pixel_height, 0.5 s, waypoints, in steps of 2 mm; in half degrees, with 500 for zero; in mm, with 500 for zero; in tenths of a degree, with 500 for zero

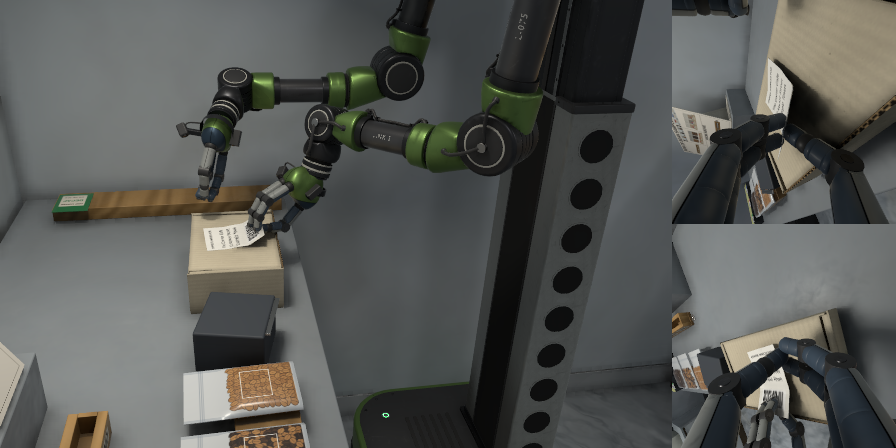R -242 517 1162, -17 87 -47, 5 49 87, 0, tips 0 -4 145, 12 4 146, -12 4 146. L -132 555 1100, -71 50 -49, 41 87 28, 0, tips 0 7 144, 12 -5 146, -12 -7 146. Base. Camera 1463, 1 45 89, 100 -3 0

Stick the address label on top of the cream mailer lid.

R205222457500498500501t500502499i500498499m500499500 L258224454t500495498i500507497m500506497 B500500500
